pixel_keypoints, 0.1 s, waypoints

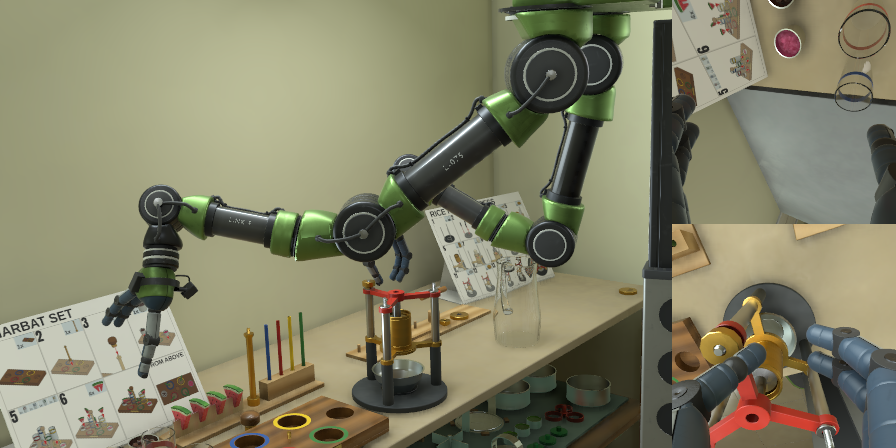R 115 118 1906, 5 98 20, 81 -16 57, 31, tips 0 -22 145, 12 26 147, -12 26 146. L -354 203 1450, -44 86 25, 52 47 -71, 126, tips 0 75 145, 12 -74 147, -12 -74 147. Base. Camera 744, -5 -98 -20

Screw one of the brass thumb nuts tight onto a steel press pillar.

R547500496539582495559574497t500494501i500500500m500500500 L320588500 B500500500
